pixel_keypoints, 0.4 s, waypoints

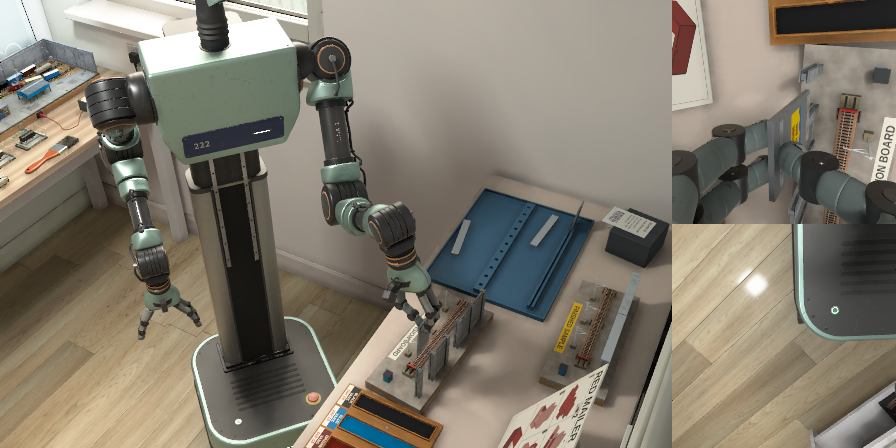R -440 272 2000, 4 77 64, 94 -24 24, 126, tips 0 -75 146, 12 74 147, -12 74 147. L 173 197 1532, 29 84 46, -76 -9 65, 0, tips 0 4 143, 12 -12 148, -12 -11 148. Base. Camera 2139, -4 -77 -64

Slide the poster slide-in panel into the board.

R326604500 L568582508t500496497i500504498m500505498
